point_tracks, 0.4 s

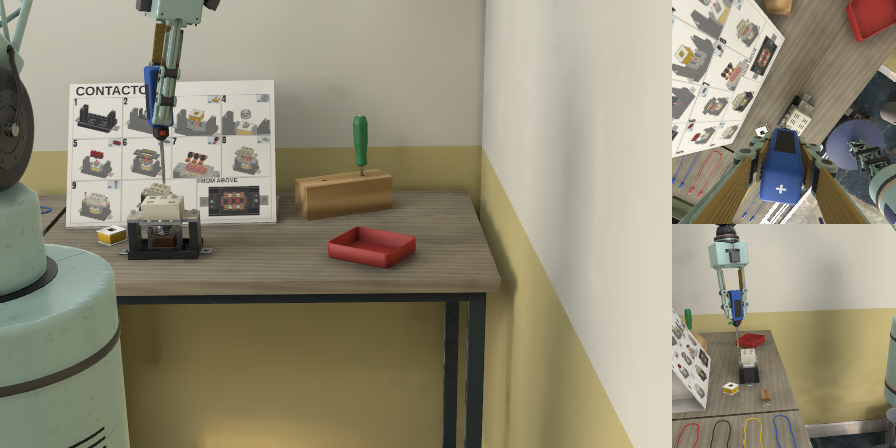R -320 -209 1851, -16 96 24, 39 28 -88, 41. Base. Camera 637, -2 -95 -31
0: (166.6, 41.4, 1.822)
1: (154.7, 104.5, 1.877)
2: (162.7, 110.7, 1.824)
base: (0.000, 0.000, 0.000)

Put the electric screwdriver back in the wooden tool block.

0: (218.7, 39.3, 1.877)
1: (207.3, 101.3, 1.926)
2: (214.0, 105.8, 1.887)
